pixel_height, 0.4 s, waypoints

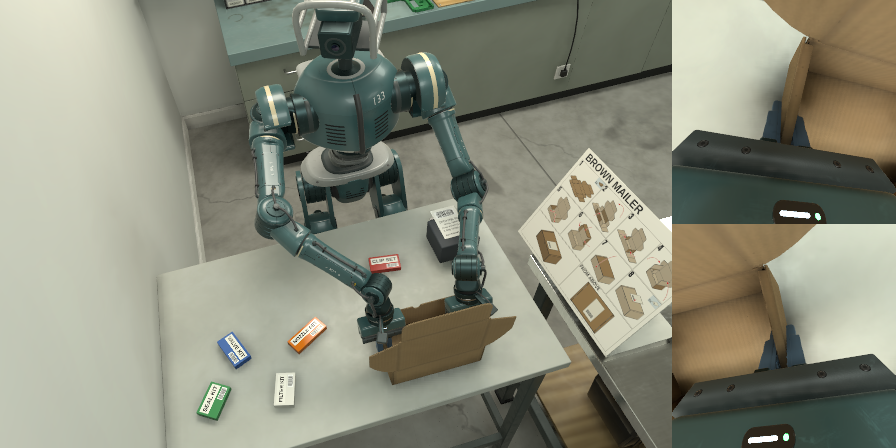R 32 1243 622, 7 95 -32, -97 -1 -25, 9. L 256 1258 676, 9 93 -37, -97 -1 -25, 9. Base. Camera 1284, -6 76 65, 100 8 0

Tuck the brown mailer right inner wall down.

R385357029494500499499 L469337002502500500491 B500500500
